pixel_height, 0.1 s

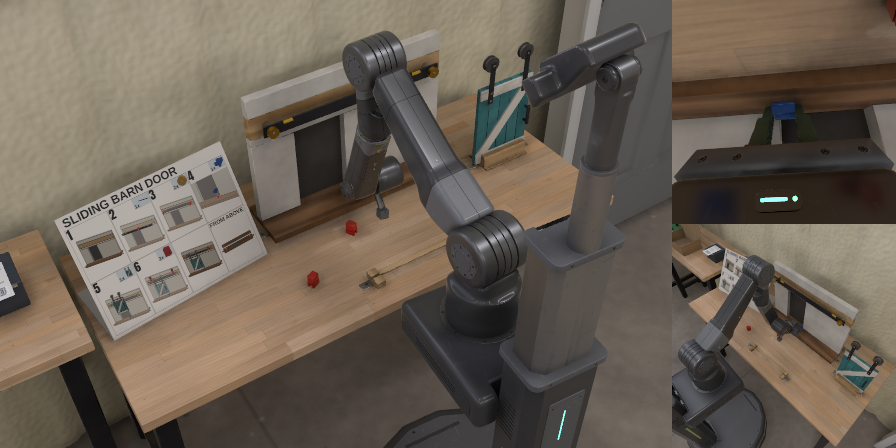R -22 1395 1663, -37 70 62, -86 0 -51, 27. Base. Camera 1430, -3 67 74, 100 4 0

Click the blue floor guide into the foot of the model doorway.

R350188037499500499473
